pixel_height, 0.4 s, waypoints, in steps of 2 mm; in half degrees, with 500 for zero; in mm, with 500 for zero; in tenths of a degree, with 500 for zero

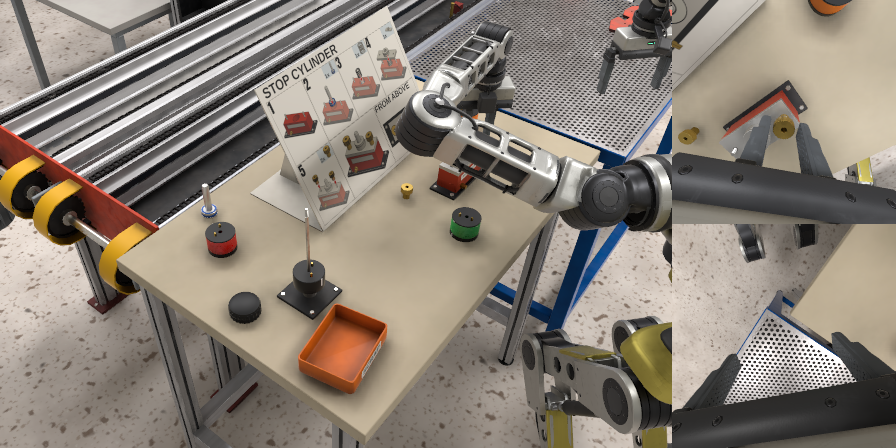R 610 732 1204, 0 100 0, -99 0 -17, 110. L 293 808 1137, 0 100 0, 100 0 6, 32. Base. Camera 1699, 0 68 73, 100 0 0

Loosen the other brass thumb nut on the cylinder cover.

R628083484 L475132446500502500468 B500500500
